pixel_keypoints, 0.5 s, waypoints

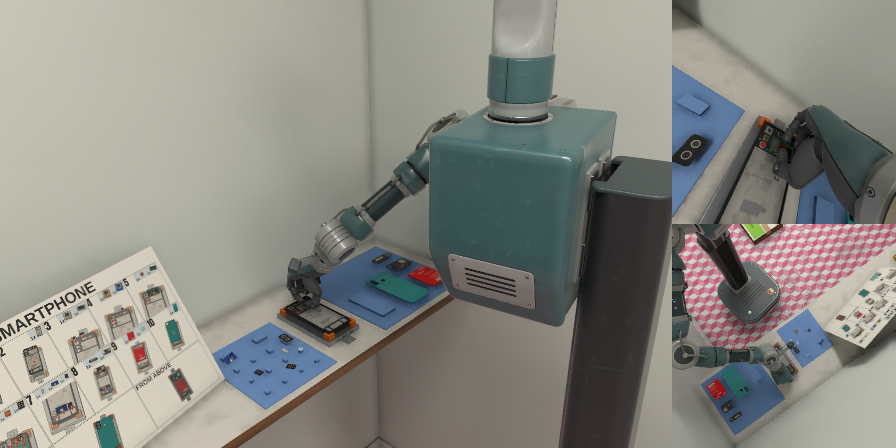R -71 188 1423, 5 91 42, -68 -27 68, 5, tips 18 32 106, 18 60 108, 7 44 66, -10 42 59, -21 40 53. Base. Camera 1630, -5 -91 -41

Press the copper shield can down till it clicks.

R465546498473619496464612499t500500500i500500500m500500507r500497505l500500504 B500500500
